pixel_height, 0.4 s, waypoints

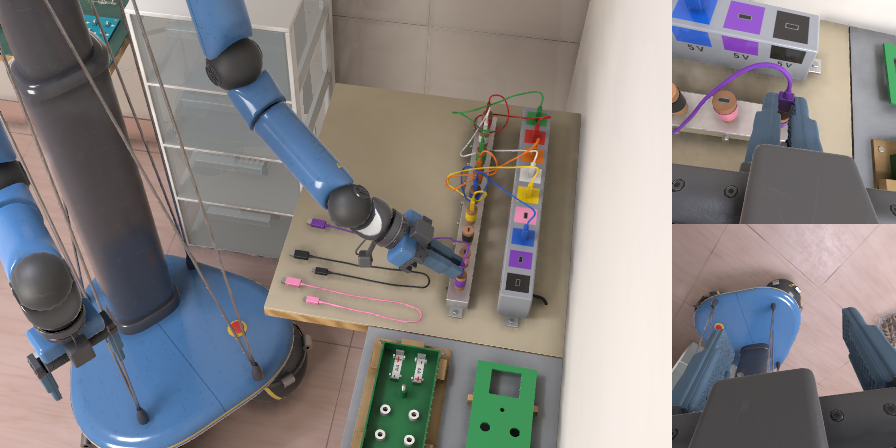R -408 1165 674, 0 100 0, -79 0 -62, 94. L 165 1306 952, 81 56 -18, -22 0 -98, 11. Base. Camera 1387, -3 78 63, 100 3 0

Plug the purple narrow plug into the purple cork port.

R086369221500500500500 L452271063501500503489 B500500500
